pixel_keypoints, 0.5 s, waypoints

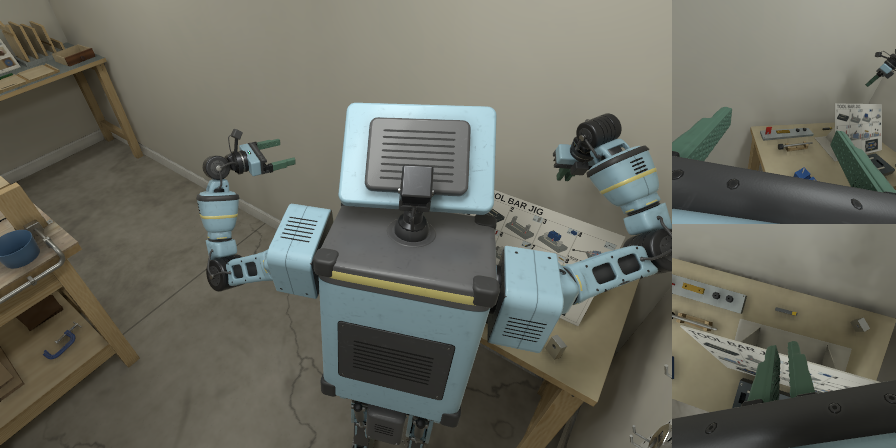R 655 -138 1189, 10 41 90, 99 9 -15, 11. L -160 -221 1268, 88 -28 37, 46 60 -65, 110. Base. Camera 1125, -5 -73 -69

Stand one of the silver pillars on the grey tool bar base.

R769409541741439540756440540 L410404500 B500500500
